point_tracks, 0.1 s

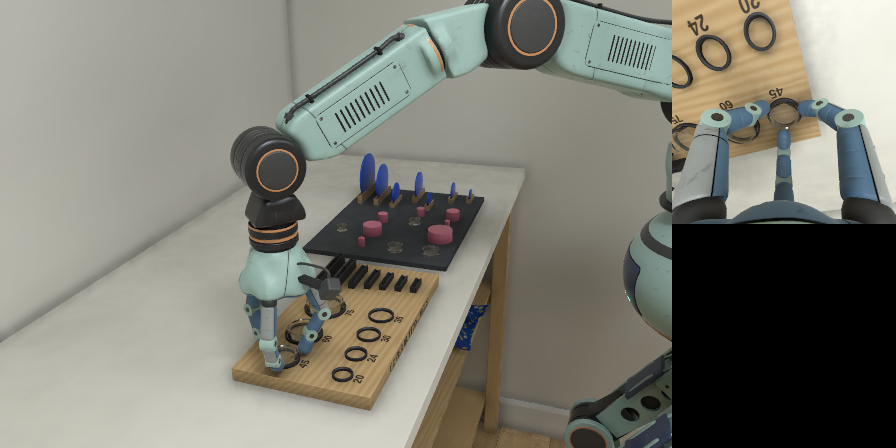R -68 161 847, 4 92 38, -95 16 -28, 38, tips 0 -27 147, 23 13 146, -24 13 147. Base. Camera 504, -4 -92 -38
0: (275.3, 263.7, 0.802)
1: (303.9, 342.4, 0.855)
2: (260.3, 351.8, 0.839)
3: (0.000, -0.027, 0.147)
4: (0.023, 0.013, 0.146)
5: (-0.024, 0.013, 0.147)
base: (0.000, 0.000, 0.000)

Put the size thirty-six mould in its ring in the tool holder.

0: (275.2, 257.5, 0.800)
1: (304.0, 336.7, 0.853)
2: (260.1, 346.0, 0.837)
5: (-0.023, 0.013, 0.146)
